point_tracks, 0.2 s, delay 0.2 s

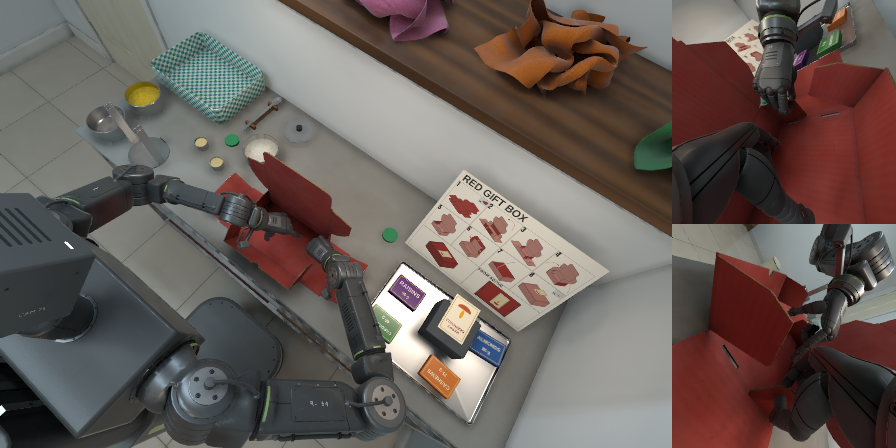R -49 80 978, 8 0 100, -81 -59 6, 0, tips 15 29 91, 17 41 90, 6 38 53, -8 36 47, -18 35 42. L -160 41 979, -4 40 92, -99 9 -8, 56, tips 13 6 103, 12 -90 103, 5 -37 63, -8 -34 56, -18 -33 51. Base. Camera 967, 8 -40 -91
0: (312.7, 253.2, 0.858)
1: (321.3, 251.5, 0.977)
2: (315.9, 247.6, 0.978)
3: (0.015, 0.029, 0.091)
4: (0.017, 0.041, 0.090)
5: (0.006, 0.038, 0.053)
6: (-0.008, 0.036, 0.047)
7: (-0.018, 0.035, 0.042)
10: (276.9, 220.2, 0.869)
11: (269.1, 237.6, 0.976)
12: (294.6, 235.3, 0.982)
13: (0.013, 0.006, 0.103)
14: (0.012, -0.090, 0.103)
15: (0.005, -0.037, 0.063)
16: (-0.008, -0.034, 0.056)
17: (-0.018, -0.033, 0.051)
base: (0.000, 0.000, 0.000)

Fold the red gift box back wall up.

0: (312.8, 253.3, 0.861)
1: (321.4, 251.6, 0.980)
2: (316.1, 247.6, 0.981)
3: (0.018, 0.038, 0.087)
4: (0.019, 0.030, 0.082)
5: (0.006, 0.038, 0.052)
6: (-0.008, 0.035, 0.047)
10: (250.9, 207.4, 0.827)
11: (254.2, 224.6, 0.943)
12: (279.9, 226.1, 0.929)
13: (0.013, 0.010, 0.104)
14: (0.013, -0.090, 0.103)
15: (0.005, -0.037, 0.062)
16: (-0.009, -0.034, 0.056)
